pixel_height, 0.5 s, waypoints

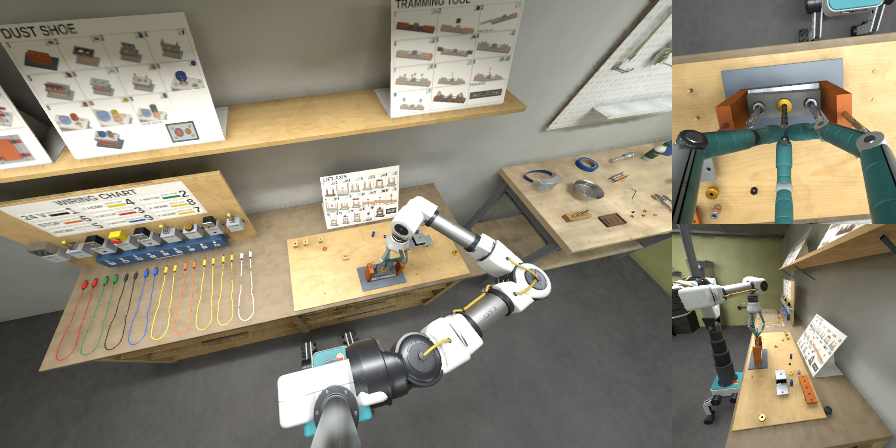R 219 883 384, 0 100 0, -91 0 41, 3, tips 0 -7 199, 7 5 199, -7 4 199. Base. Camera 1088, 0 84 54, 100 1 0

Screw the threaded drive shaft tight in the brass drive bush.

R388259206500442500505t500497500i502502500m498502500 B500500500
